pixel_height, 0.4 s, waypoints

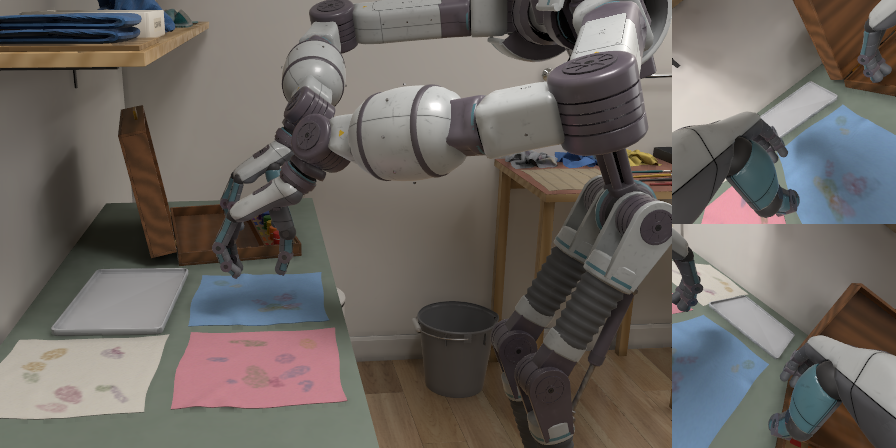R -166 448 1521, 0 100 0, -99 0 -17, 56, tips 21 20 153, 30 96 154, 6 96 155. L -137 453 1257, -1 100 0, 100 1 -1, 57, tips 21 -19 153, 30 -97 154, 6 -97 154. Base. Camera 553, 0 29 96, 100 0 0

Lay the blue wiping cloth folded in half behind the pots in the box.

R258242074500500501499t500500500i500499500m500501500 L259280070500500500499t500499500i500500500m500500500 B500500500
